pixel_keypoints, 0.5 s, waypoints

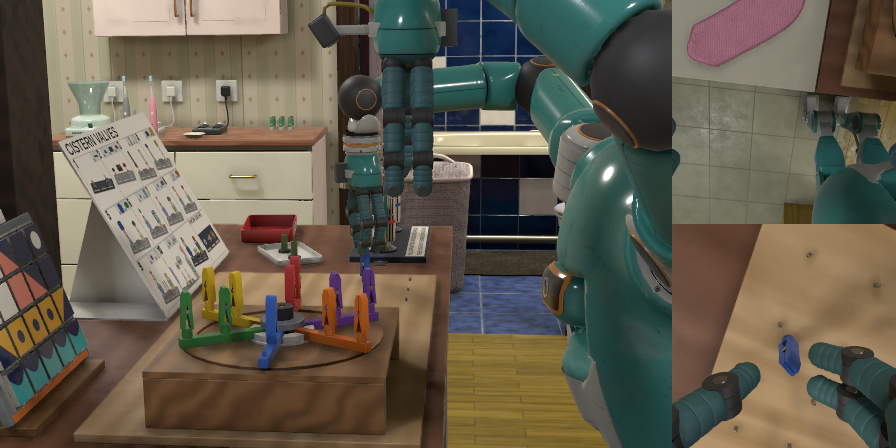R 45 29 1750, 3 98 20, 32 19 -93, 29, tips 0 -23 145, 12 23 147, -12 22 147. L 62 -52 935, 2 98 21, 5 -21 98, 126, tips 0 75 145, 12 -74 147, -12 -74 147. Base. Camera 466, -2 -98 -20

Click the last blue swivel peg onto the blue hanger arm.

R525432502523537497530543507t500509500i500491500m500489500 B500500500
